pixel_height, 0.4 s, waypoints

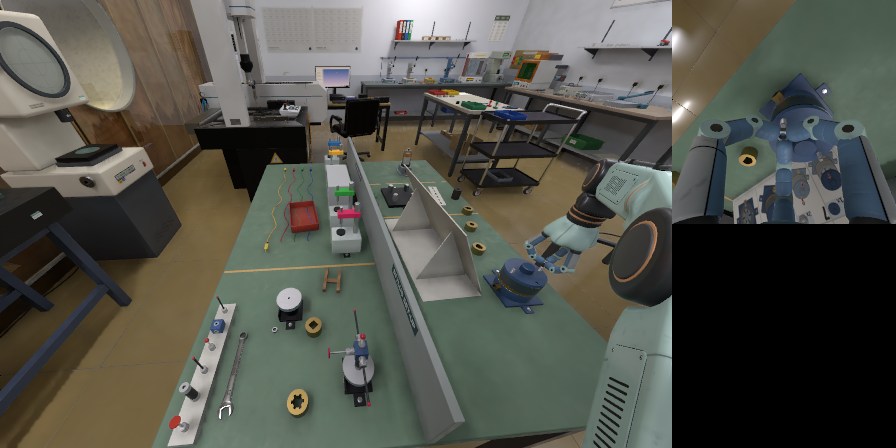R 565 460 410, 0 100 0, -93 0 -37, 9, tips 0 -14 132, 10 6 132, -11 6 132. Base. Camera 571, 0 62 79, 100 0 0

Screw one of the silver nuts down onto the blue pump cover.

R543264108500500500491t500502499i497499498m504499498 B500500500
